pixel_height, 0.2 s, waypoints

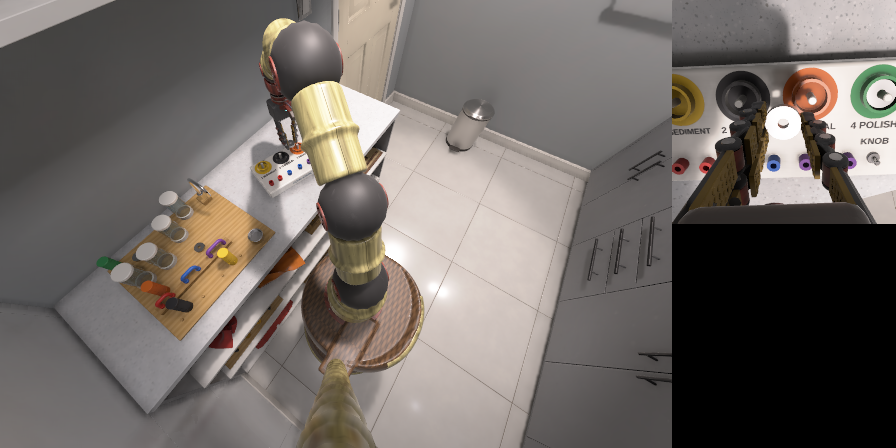R -183 684 719, -1 100 -1, 79 1 61, 33. Base. Camera 799, 0 89 45, 100 0 0

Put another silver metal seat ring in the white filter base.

R294136105502500499494 B500501500
